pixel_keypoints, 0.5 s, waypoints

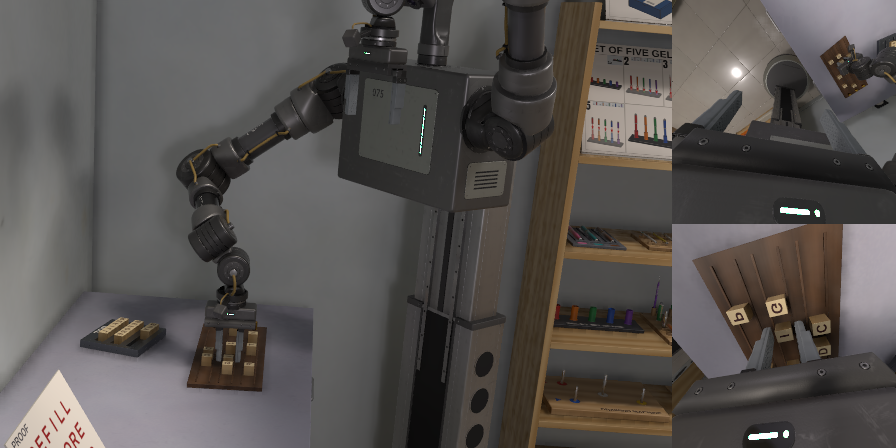R -240 293 1963, -8 97 24, -100 -7 -7, 31. L 66 -203 1608, -8 97 24, -63 -24 74, 110. Camera 1562, 8 -97 -24

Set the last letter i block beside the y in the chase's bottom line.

R395620500397696500388695501 L541234500512326500559341500
